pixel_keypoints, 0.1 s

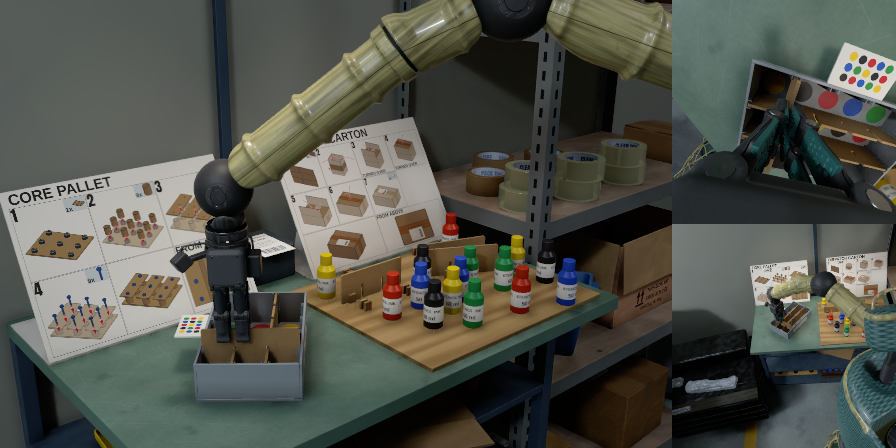R -160 165 1273, 2 94 34, -1 -34 94, 3. Base. Camera 670, 0 -94 -33

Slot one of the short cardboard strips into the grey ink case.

R396571507399680509400672505 B500500500
